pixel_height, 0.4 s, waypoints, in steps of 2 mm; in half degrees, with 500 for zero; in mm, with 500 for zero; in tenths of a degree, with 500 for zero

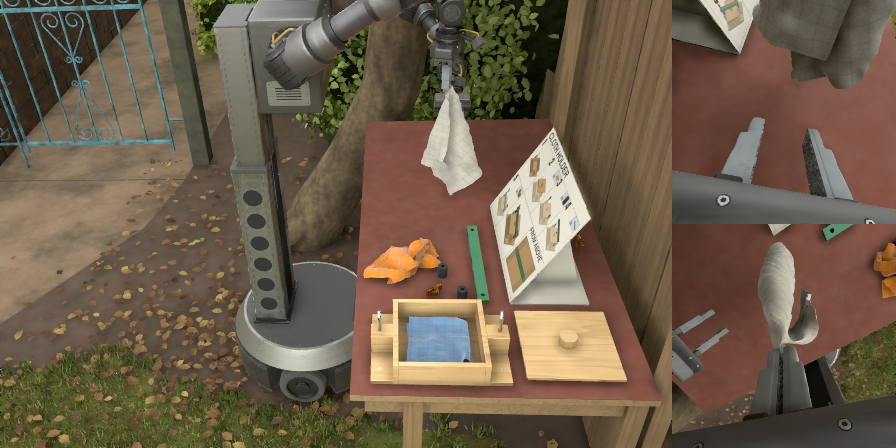R 259 791 1693, 0 100 0, -36 0 -93, 2. L 310 1023 1842, -5 67 -74, -100 0 7, 37. Base. Camera 1968, -3 59 80, 100 5 0

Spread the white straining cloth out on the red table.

R445083589499471499498 L452130473 B500500500
